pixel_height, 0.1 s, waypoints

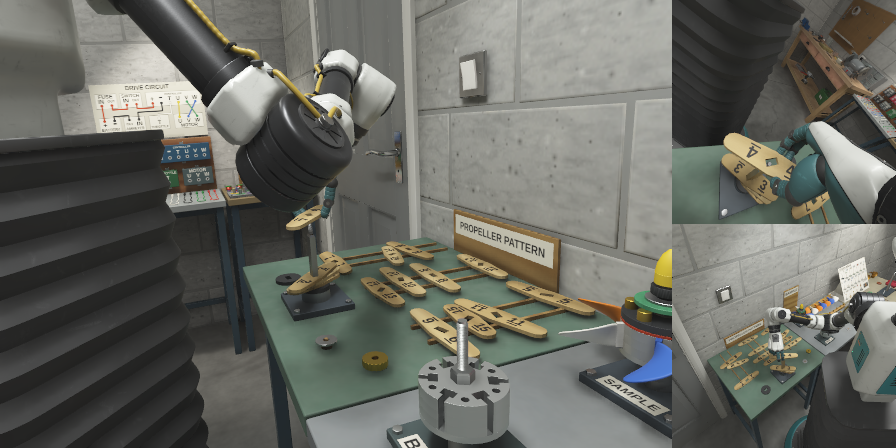R -53 151 774, -4 100 -7, -94 -1 33, 30, tips 15 25 124, 24 70 126, 6 69 125, -10 42 56, -22 42 51. Base. Camera 322, -2 22 97, 100 7 0

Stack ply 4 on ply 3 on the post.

R312217157499500502486t502518495i499489498m500491497r500500500l500500500 B501500500
